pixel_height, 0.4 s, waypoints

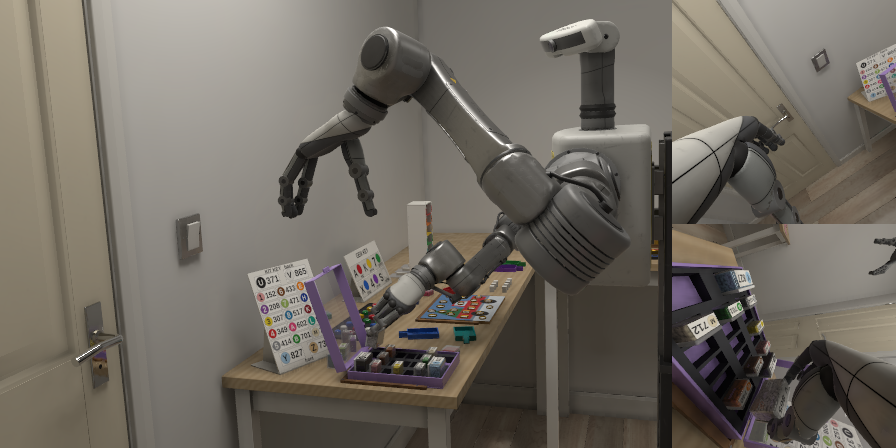R 65 528 1721, -68 71 18, -38 -13 -92, 33, tips 13 15 134, 16 81 135, 7 48 68, -12 47 60. L -13 154 1126, 0 100 0, 93 0 -38, 104, tips 9 10 133, 25 -112 135, 7 -113 135, -11 -113 131. Base. Camera 609, -1 16 99, 100 6 0

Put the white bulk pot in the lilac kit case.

R376337062501500500484t499516498i502484497m500499500r500500500 B500500500
